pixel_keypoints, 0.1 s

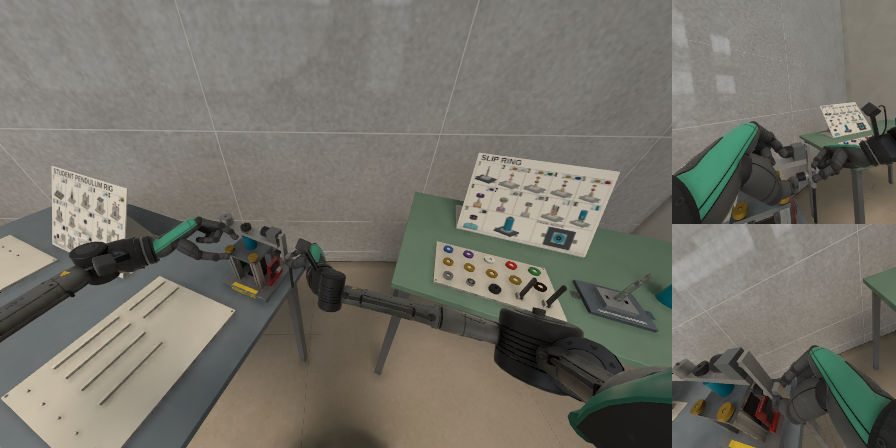R -126 95 626, -80 16 58, 43 -53 74, 4, tips 15 31 124, 16 56 126, 7 45 62, -10 43 56, -22 42 51. L -253 51 527, 77 38 51, -31 92 -23, 19, tips 16 -23 124, 15 -71 125, 7 -44 74, -10 -40 66, -21 -39 60. Base. Head -12 34. Camera 1373, 1 -79 -62

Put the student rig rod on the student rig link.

R487544500451554495458543505t500499500i501501500r500500500l500500500 L334502500388544499396517502t500500500i500500500m500501500r500500500l500500500
